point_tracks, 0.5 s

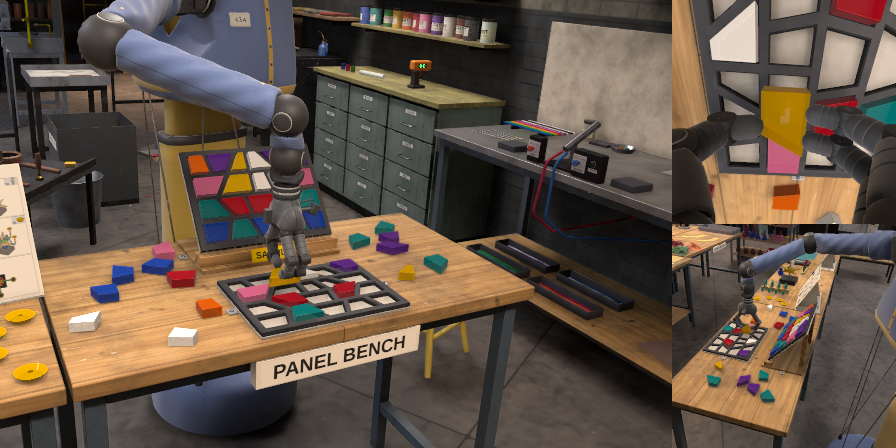R -120 108 1551, -6 94 32, 48 31 -82, 39, tips 0 -32 159, 15 30 160, -15 30 160. Base. Camera 693, 6 -94 -34
0: (284.1, 220.4, 1.512)
1: (276.9, 265.8, 1.575)
2: (287.7, 275.3, 1.527)
3: (0.000, -0.032, 0.159)
4: (0.015, 0.030, 0.160)
5: (-0.015, 0.030, 0.160)
base: (0.000, 0.000, 0.000)

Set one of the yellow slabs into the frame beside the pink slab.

0: (286.7, 222.1, 1.514)
1: (281.4, 268.8, 1.570)
2: (289.5, 275.7, 1.534)
3: (0.000, -0.022, 0.155)
4: (0.015, 0.022, 0.157)
5: (-0.015, 0.022, 0.157)
base: (0.000, 0.000, 0.001)
